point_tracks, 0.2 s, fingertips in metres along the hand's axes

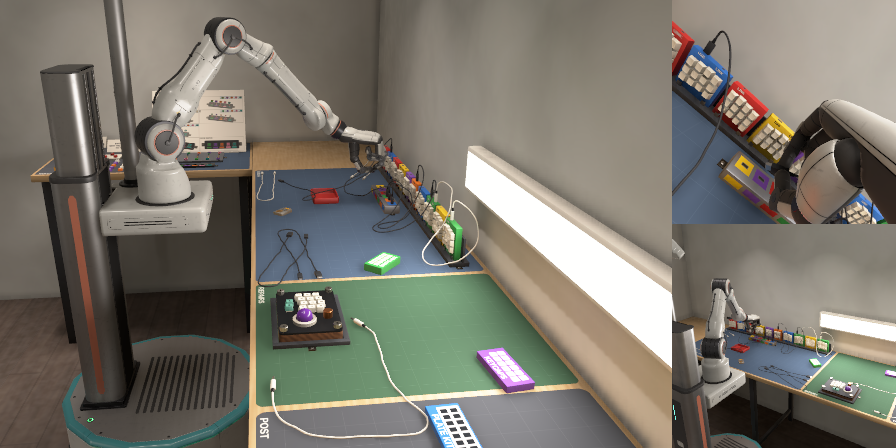R 138 -186 2119, 32 90 31, 93 -36 10, 0, tips 24 52 156, 27 75 156, 10 64 89, -14 61 79, -31 59 72. Base. Camera 659, 1 -94 -35
0: (363.9, 138.5, 2.083)
1: (371.5, 171.5, 2.118)
2: (376.7, 169.5, 2.120)
3 thumb: (0.024, 0.052, 0.156)
4 index: (0.027, 0.075, 0.156)
5 middle: (0.010, 0.064, 0.089)
6 ring: (-0.014, 0.061, 0.079)
7 little: (-0.031, 0.059, 0.072)
base: (0.000, 0.000, 0.000)

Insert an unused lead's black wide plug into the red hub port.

0: (364.2, 138.1, 2.093)
1: (372.2, 171.7, 2.110)
2: (377.4, 169.8, 2.113)
3 thumb: (0.030, 0.083, 0.137)
4 index: (0.033, 0.048, 0.136)
5 middle: (0.010, 0.064, 0.090)
6 ring: (-0.015, 0.062, 0.079)
7 little: (-0.030, 0.059, 0.072)
